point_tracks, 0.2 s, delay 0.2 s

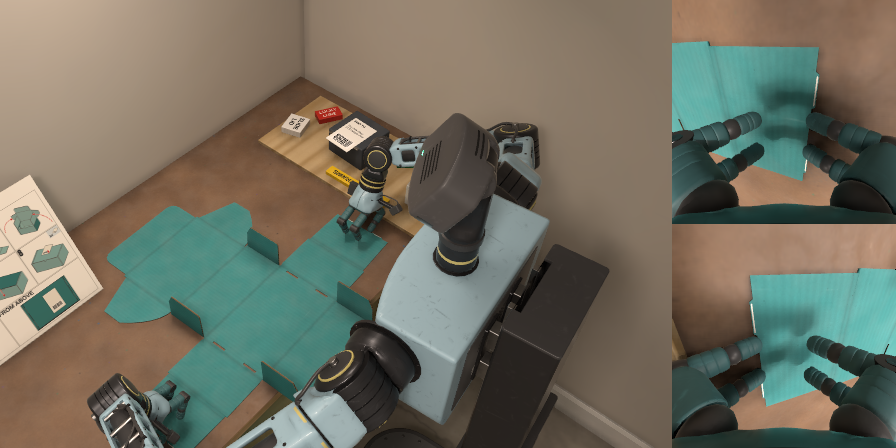R 51 25 1738, -22 83 51, -56 31 -77, 39, tips 18 -27 111, 19 28 112, -19 28 112, -19 -27 111. L -330 390 1399, 19 43 88, -58 78 -25, 39, tips 19 27 111, 19 -28 112, -19 -28 113, -19 27 111. Base. Camera 1311, 2 -67 -74
0: (368.4, 191.0, 1.677)
1: (362.6, 229.3, 1.760)
2: (349.5, 237.1, 1.715)
3: (0.018, -0.027, 0.111)
4: (0.019, 0.028, 0.112)
5: (-0.019, 0.028, 0.112)
6: (-0.019, -0.027, 0.111)
10: (139.5, 410.6, 1.293)
11: (156.5, 435.4, 1.392)
12: (175.6, 409.9, 1.406)
13: (0.019, 0.027, 0.111)
14: (0.019, -0.028, 0.112)
15: (-0.019, -0.028, 0.113)
16: (-0.019, 0.027, 0.111)
base: (0.000, 0.000, 0.000)

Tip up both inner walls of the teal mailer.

0: (374.3, 185.6, 1.693)
1: (360.9, 229.2, 1.753)
2: (349.4, 231.5, 1.700)
3: (0.019, -0.030, 0.114)
4: (0.019, 0.029, 0.112)
5: (-0.019, 0.029, 0.112)
6: (-0.019, -0.030, 0.114)
10: (129.2, 421.3, 1.280)
11: (158.3, 431.6, 1.391)
12: (174.1, 404.3, 1.391)
13: (0.019, 0.029, 0.113)
14: (0.019, -0.027, 0.111)
16: (-0.019, 0.029, 0.113)
